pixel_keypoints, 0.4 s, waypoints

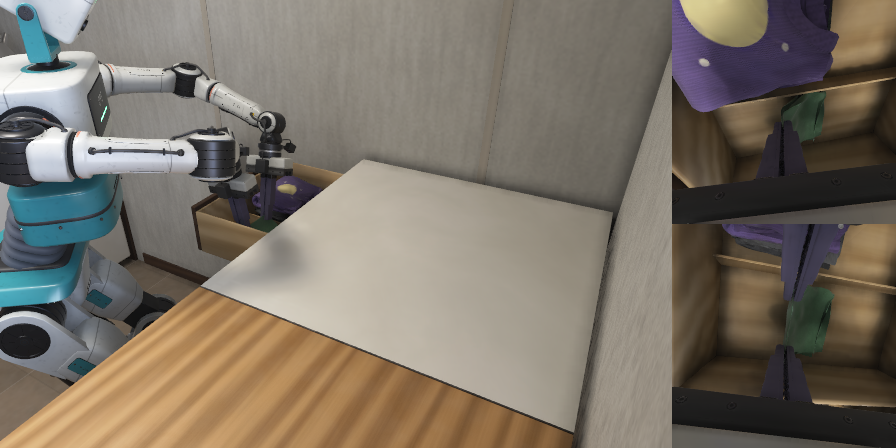R -245 16 1353, 14 84 53, 86 16 -48, 3. L -198 -25 1424, -8 98 16, 88 15 -45, 3. Base. Camera 1417, -1 -86 -51

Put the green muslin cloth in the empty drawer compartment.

R394462513403517511407518514 L428433514428494516424494514 B500500500
